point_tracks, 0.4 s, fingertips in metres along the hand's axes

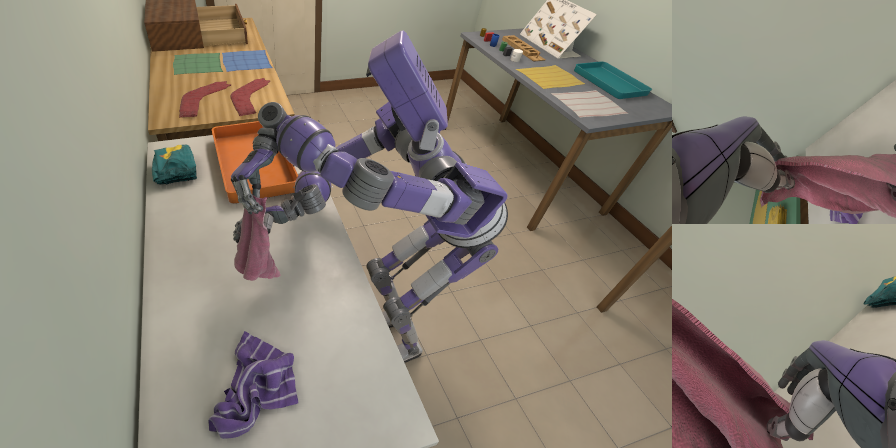R -252 47 1125, -44 84 -33, -89 -36 29, 40, tips 14 19 125, 21 74 126, 4 74 125, -13 75 122. L -200 -41 979, 19 96 21, 73 -28 62, 0, tips 15 -43 125, 21 -55 127, 3 -50 126, -13 -47 121. Base. Camera 1034, 5 -70 -71
0: (266.4, 204.7, 1.164)
1: (254.0, 243.7, 1.116)
2: (236.5, 235.8, 1.133)
3 thumb: (0.014, 0.019, 0.125)
4 index: (0.021, 0.074, 0.126)
5 middle: (0.004, 0.074, 0.125)
6 ring: (-0.013, 0.075, 0.122)
10: (241.6, 157.6, 0.954)
11: (256.7, 205.3, 0.985)
12: (249.7, 207.4, 0.973)
13 thumb: (0.015, -0.043, 0.125)
14 index: (0.021, -0.055, 0.127)
15 middle: (0.003, -0.050, 0.126)
16 ring: (-0.013, -0.047, 0.121)
base: (0.000, 0.000, 0.000)

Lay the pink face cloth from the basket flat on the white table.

0: (266.5, 206.1, 1.170)
1: (253.8, 244.9, 1.122)
2: (236.5, 236.9, 1.140)
3 thumb: (0.015, 0.019, 0.125)
4 index: (0.021, 0.075, 0.126)
10: (241.6, 157.5, 0.954)
11: (256.7, 205.2, 0.985)
12: (249.7, 207.3, 0.973)
13 thumb: (0.020, -0.079, 0.107)
14 index: (0.019, -0.031, 0.116)
15 middle: (0.005, -0.038, 0.120)
